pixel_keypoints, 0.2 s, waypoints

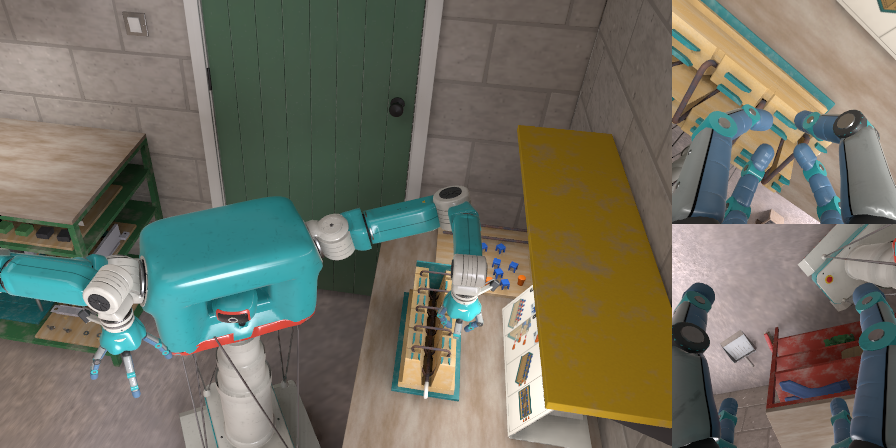R -415 285 1236, -1 78 63, 93 -21 29, 126, tips 0 -73 123, 72 0 123, 0 72 123, -72 0 123. L 294 245 1462, 4 68 73, 96 18 -22, 28, tips 0 21 123, 21 0 123, 0 -21 123, -21 0 123. Base. Camera 1287, 1 -78 -62

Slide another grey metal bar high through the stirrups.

R284647500259722500332692500 L640577552643619553624616550t500500500i500500500m500500500r500500500 B499500500
